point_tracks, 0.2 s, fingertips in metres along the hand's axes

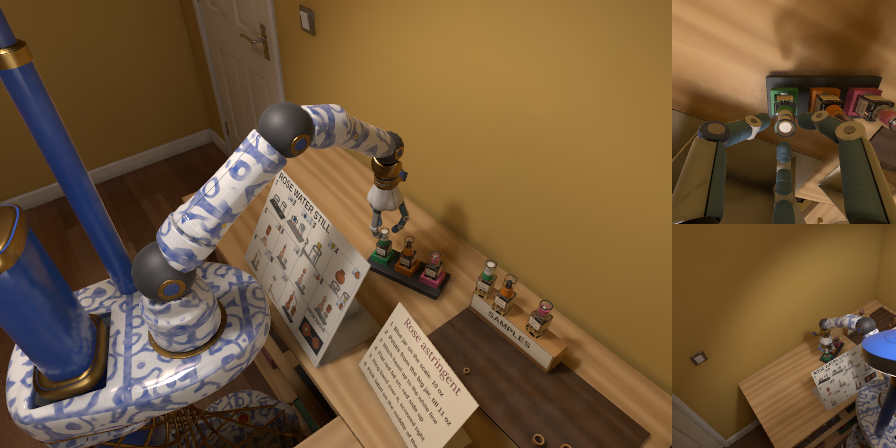R 128 11 1232, 4 74 67, 44 59 -67, 36, tips 0 -26 146, 23 13 146, -22 12 146. Base. Camera 978, -4 -74 -68
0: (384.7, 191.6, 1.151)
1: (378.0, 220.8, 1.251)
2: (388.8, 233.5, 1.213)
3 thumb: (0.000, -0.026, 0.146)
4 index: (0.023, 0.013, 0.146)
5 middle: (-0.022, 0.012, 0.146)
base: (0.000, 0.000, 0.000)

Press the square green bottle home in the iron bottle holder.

0: (385.2, 196.7, 1.162)
1: (379.5, 226.2, 1.259)
2: (388.4, 236.8, 1.227)
3 thumb: (0.000, -0.020, 0.145)
4 index: (0.016, 0.009, 0.144)
5 middle: (-0.015, 0.008, 0.144)
